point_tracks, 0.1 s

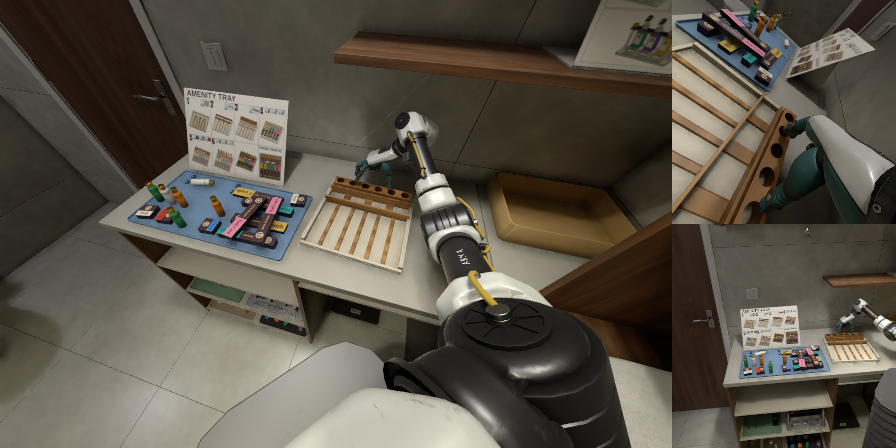R 133 -153 795, -4 64 77, -94 -28 18, 96, tips 15 -12 123, 24 105 124, 6 104 126, -10 40 66, -21 39 59. Base. Head -32 47. Camera 579, 2 -65 -76
0: (378.9, 149.8, 0.703)
1: (388.5, 184.0, 0.784)
2: (356.7, 176.0, 0.805)
3: (0.015, -0.012, 0.123)
4: (0.024, 0.105, 0.124)
5: (0.006, 0.104, 0.126)
6: (-0.010, 0.040, 0.066)
7: (-0.021, 0.039, 0.059)
base: (0.000, 0.000, 0.000)
head: (-0.551, 0.815)

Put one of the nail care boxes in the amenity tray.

4: (0.023, 0.105, 0.125)
5: (0.006, 0.107, 0.126)
